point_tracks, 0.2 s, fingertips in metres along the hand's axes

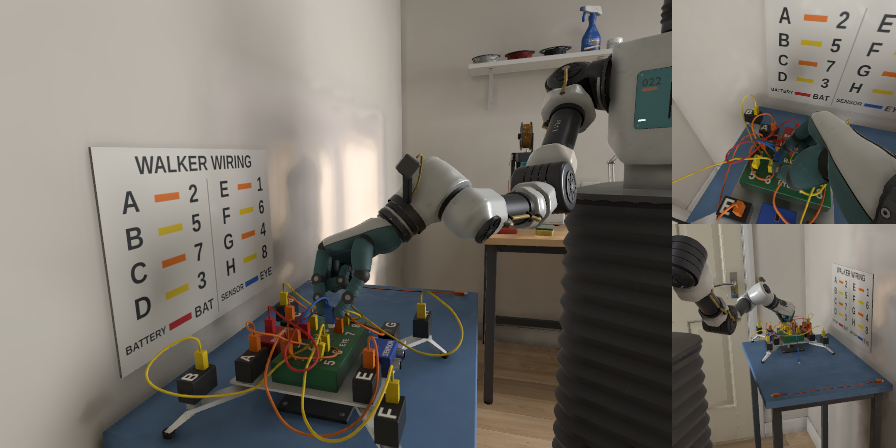R -5 109 523, -24 91 -35, -92 -9 38, 1, tips 15 36 125, 16 59 126, 7 45 64, -10 43 57, -22 41 52. Base. Camera 324, -4 -99 -16
0: (351.3, 223.3, 0.565)
1: (338.5, 306.9, 0.519)
2: (323.8, 304.1, 0.528)
3 thumb: (0.015, 0.036, 0.125)
4 index: (0.016, 0.059, 0.126)
5 middle: (0.007, 0.045, 0.064)
6 ring: (-0.010, 0.043, 0.057)
7 little: (-0.022, 0.041, 0.052)
base: (0.000, 0.000, 0.000)

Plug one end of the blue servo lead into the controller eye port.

0: (351.3, 227.3, 0.569)
1: (337.2, 310.3, 0.524)
2: (323.4, 307.5, 0.531)
3 thumb: (0.017, 0.045, 0.122)
4 index: (0.017, 0.050, 0.123)
6 ring: (-0.011, 0.043, 0.057)
7 little: (-0.021, 0.041, 0.052)
base: (0.000, 0.000, -0.001)
